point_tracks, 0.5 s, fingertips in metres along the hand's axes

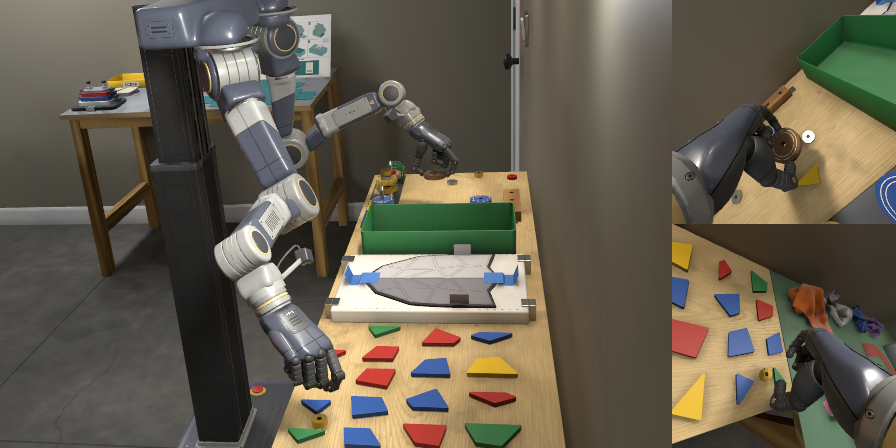R -34 254 1255, 8 92 38, 72 21 -66, 24, tips 16 20 106, 17 74 108, 6 44 74, -10 40 66, -22 39 60. L 252 -122 2058, 5 95 29, -92 -7 39, 34, tips 15 -14 111, 15 -80 112, 7 -45 62, -10 -43 56, -22 -41 51. Base. Camera 775, -8 -92 -38
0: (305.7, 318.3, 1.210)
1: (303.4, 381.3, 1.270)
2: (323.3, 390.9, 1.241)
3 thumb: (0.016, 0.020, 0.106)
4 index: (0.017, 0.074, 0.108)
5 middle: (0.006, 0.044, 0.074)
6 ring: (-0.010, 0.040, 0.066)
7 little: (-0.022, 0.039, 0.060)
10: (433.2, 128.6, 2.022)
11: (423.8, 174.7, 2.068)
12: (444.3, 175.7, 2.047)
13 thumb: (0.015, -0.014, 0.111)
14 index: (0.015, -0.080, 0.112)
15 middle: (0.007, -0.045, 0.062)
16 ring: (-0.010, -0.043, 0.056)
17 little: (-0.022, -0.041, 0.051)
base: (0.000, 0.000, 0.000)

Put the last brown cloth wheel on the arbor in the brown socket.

0: (305.8, 318.3, 1.210)
1: (303.3, 381.3, 1.270)
2: (323.4, 390.9, 1.241)
3 thumb: (0.016, 0.019, 0.107)
7 little: (-0.021, 0.039, 0.060)
10: (402.6, 113.0, 2.103)
11: (397.0, 158.0, 2.143)
12: (411.5, 157.9, 2.134)
13 thumb: (0.015, -0.018, 0.111)
14 index: (0.015, -0.076, 0.111)
15 middle: (0.007, -0.045, 0.063)
16 ring: (-0.011, -0.043, 0.056)
17 little: (-0.021, -0.041, 0.051)
